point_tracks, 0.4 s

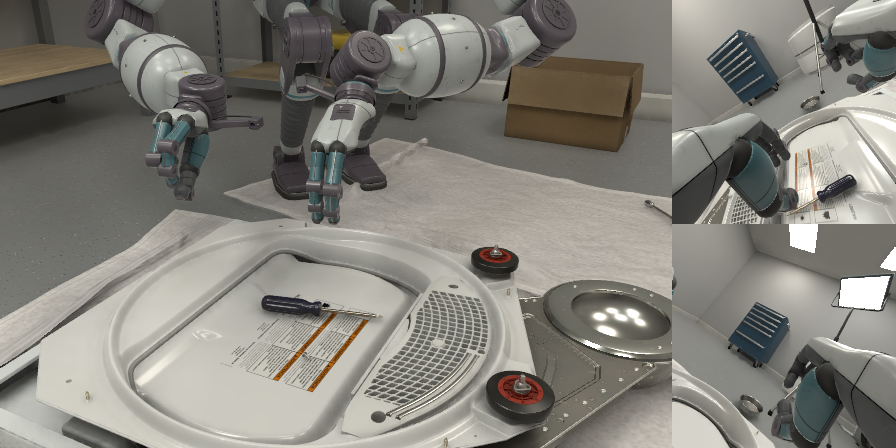R -232 -44 873, -7 93 -36, -7 -36 -93, 10, tips 24 36 133, 26 80 135, 9 54 92. L -10 -26 949, -5 98 21, 16 -20 97, 46, tips 22 -25 153, 34 -91 155, 9 -91 155. Camera 600, 0 -91 -41
0: (185.3, 118.4, 0.915)
1: (175.6, 196.1, 0.887)
2: (168.8, 187.5, 0.859)
3: (0.024, 0.036, 0.133)
4: (0.026, 0.080, 0.135)
5: (0.009, 0.054, 0.092)
10: (332.3, 127.8, 0.923)
11: (332.1, 202.4, 0.981)
12: (325.0, 209.8, 0.917)
13: (0.022, -0.025, 0.153)
14: (0.034, -0.091, 0.155)
15: (0.009, -0.091, 0.155)

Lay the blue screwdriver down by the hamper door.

0: (185.5, 118.3, 0.915)
1: (175.7, 196.0, 0.887)
2: (168.9, 187.4, 0.859)
4: (0.026, 0.079, 0.136)
10: (365.2, 98.4, 0.982)
11: (359.4, 175.4, 1.008)
12: (352.8, 168.8, 0.943)
